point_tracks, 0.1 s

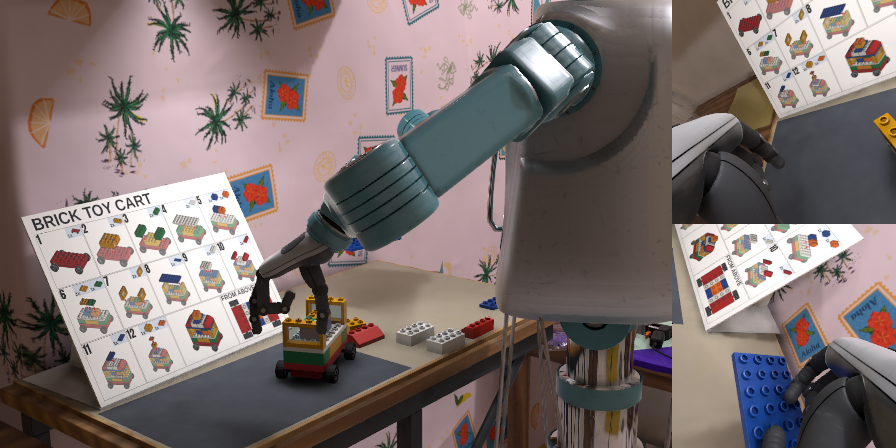R 53 29 1811, 2 97 23, -100 0 6, 16, tips 17 25 107, 17 67 108, 6 45 63. L -65 140 1354, 2 97 23, 100 -1 -7, 50, tips 15 -2 124, 15 -91 125, 6 -44 74. Base. Camera 585, -2 -97 -23
0: (362.8, 174.8, 1.783)
1: (373.2, 238.6, 1.810)
2: (354.0, 238.7, 1.812)
3: (0.017, 0.025, 0.107)
4: (0.017, 0.067, 0.108)
5: (0.006, 0.045, 0.063)
10: (284.7, 239.9, 1.326)
11: (313.0, 324.0, 1.352)
12: (262.5, 324.1, 1.356)
13: (0.015, -0.002, 0.124)
14: (0.015, -0.091, 0.125)
15: (0.006, -0.044, 0.074)
base: (0.000, 0.000, 0.000)

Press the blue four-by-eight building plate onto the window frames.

0: (362.9, 174.9, 1.783)
1: (369.2, 238.7, 1.811)
2: (358.1, 238.8, 1.812)
3: (0.018, 0.043, 0.099)
4: (0.021, 0.049, 0.099)
10: (284.7, 240.0, 1.326)
11: (313.0, 324.1, 1.352)
12: (262.7, 324.2, 1.356)
13: (0.015, -0.003, 0.124)
base: (-0.003, 0.004, -0.010)
